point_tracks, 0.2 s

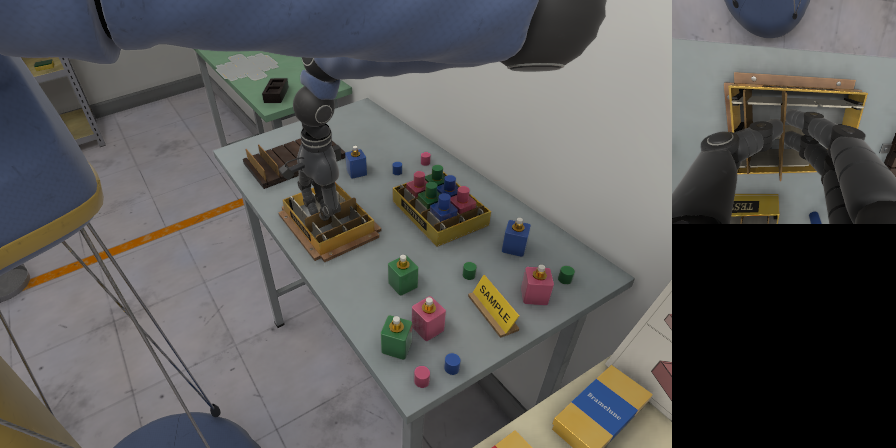R -31 -32 1093, 4 70 71, -49 -61 63, 0, tips 0 -12 176, 15 11 178, -15 10 178. Base. Camera 748, -8 -76 -65
0: (317.7, 165.8, 1.008)
1: (323.1, 211.0, 1.087)
2: (318.9, 205.7, 1.099)
3: (0.000, -0.012, 0.176)
4: (0.015, 0.011, 0.178)
5: (-0.015, 0.010, 0.178)
base: (0.000, 0.000, 0.000)

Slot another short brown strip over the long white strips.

0: (317.2, 162.9, 1.006)
1: (323.6, 209.6, 1.082)
2: (318.2, 203.1, 1.097)
3: (0.000, -0.015, 0.175)
4: (0.015, 0.014, 0.177)
5: (-0.015, 0.012, 0.178)
